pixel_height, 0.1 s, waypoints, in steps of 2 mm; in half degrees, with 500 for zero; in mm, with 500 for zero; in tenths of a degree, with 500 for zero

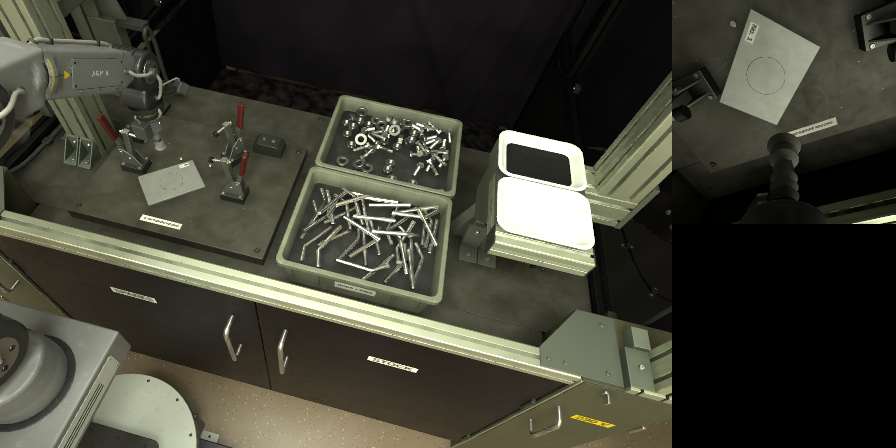R -336 698 686, 0 100 -1, 93 -1 -37, 40. Base. Camera 1553, 6 81 58, 100 -7 0

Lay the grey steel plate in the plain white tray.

R163161392501495500500
